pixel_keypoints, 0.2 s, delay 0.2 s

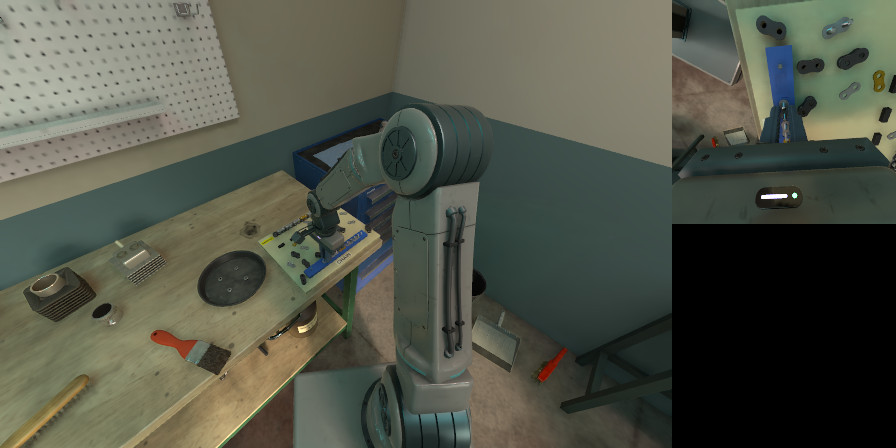R -30 102 754, 0 72 70, -68 -51 52, 11. Base. Camera 642, 0 -72 -70

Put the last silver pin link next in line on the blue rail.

R484501481490545485482538481 B500500500
